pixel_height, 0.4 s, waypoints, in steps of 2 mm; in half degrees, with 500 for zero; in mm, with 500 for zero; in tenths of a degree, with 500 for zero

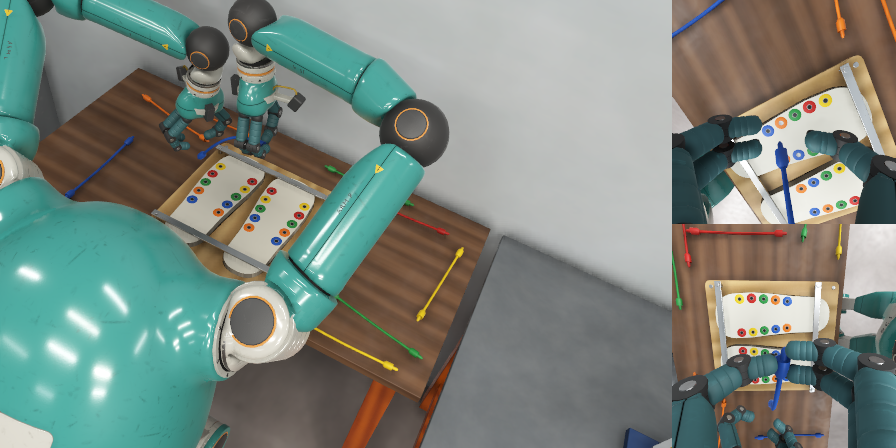R -18 728 766, 13 99 -9, -39 -4 -92, 6, tips 0 -14 129, 12 9 130, -12 9 130. L -153 831 873, -12 99 8, 83 6 55, 35, tips 0 26 129, 12 -26 131, -12 -26 131. Base. Camera 1752, 12 76 64, 99 -15 0

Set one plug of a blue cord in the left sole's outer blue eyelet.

R262147512500500500494t500505498i500496498m500494496 L201153454501499501490t500496500i500508500m500508500 B500500500
